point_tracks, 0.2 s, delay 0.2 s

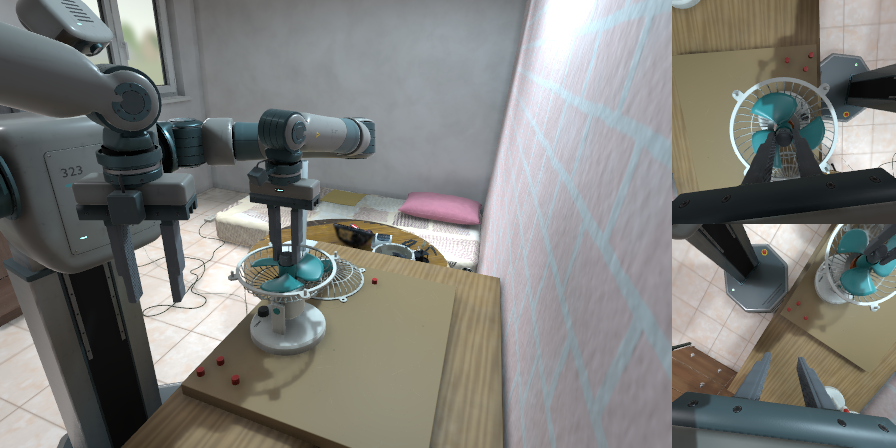R -252 94 536, -3 91 41, 100 0 7, 48. L -103 66 798, -3 91 41, -96 -14 25, 31. Base. Camera 611, 3 -91 -41
0: (140.4, 211.2, 0.487)
1: (130.7, 290.6, 0.534)
2: (180.5, 289.9, 0.538)
10: (284.1, 200.7, 0.749)
11: (274.6, 252.5, 0.804)
12: (297.1, 256.4, 0.792)
base: (0.000, 0.000, 0.000)

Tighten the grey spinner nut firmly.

0: (140.5, 211.1, 0.487)
1: (130.8, 290.5, 0.534)
2: (180.6, 289.9, 0.538)
10: (284.0, 200.7, 0.749)
11: (271.2, 256.3, 0.789)
12: (299.4, 252.4, 0.808)
